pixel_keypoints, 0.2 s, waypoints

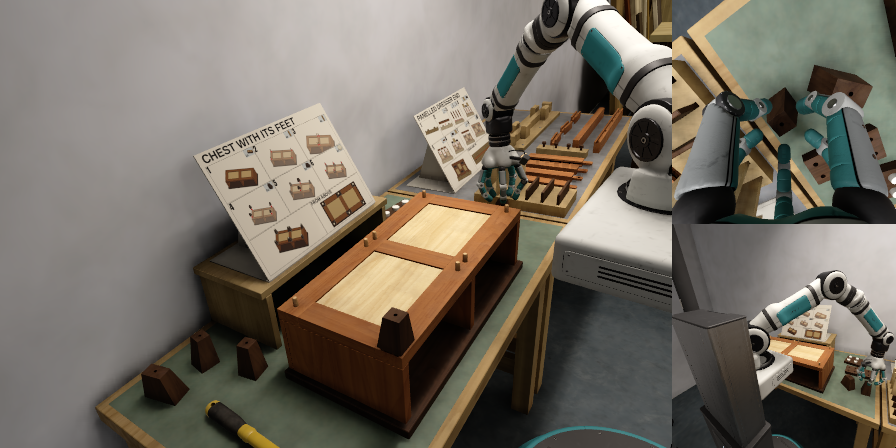R 488 -85 1417, 15 94 31, -84 -4 54, 57, tips 0 -36 147, 35 -11 146, 21 29 147, -21 30 147, -34 -11 147. Base. Camera 1457, -11 -88 -46

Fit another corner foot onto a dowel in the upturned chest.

R661407508675466510652465506t500501500i499500500m500500500r501500500l500500500 B500500500
